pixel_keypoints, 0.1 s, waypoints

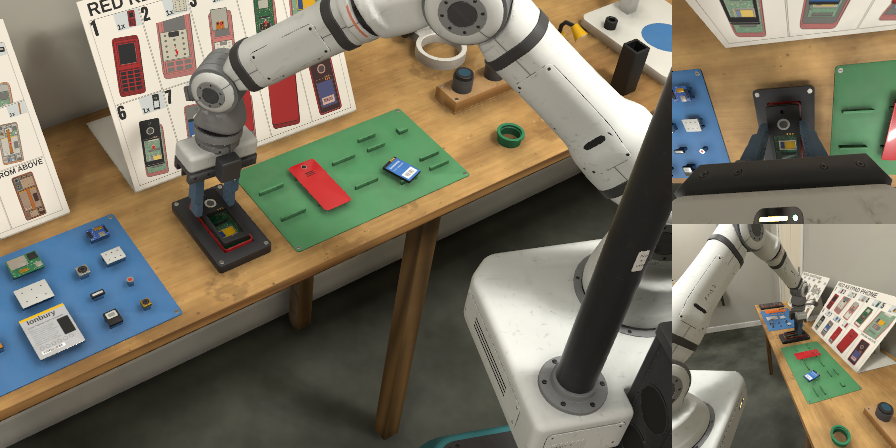R -186 -34 1474, -14 72 68, 82 -31 49, 44. Camera 1886, 6 -70 -72

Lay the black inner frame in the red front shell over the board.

R381376501360476503394458501
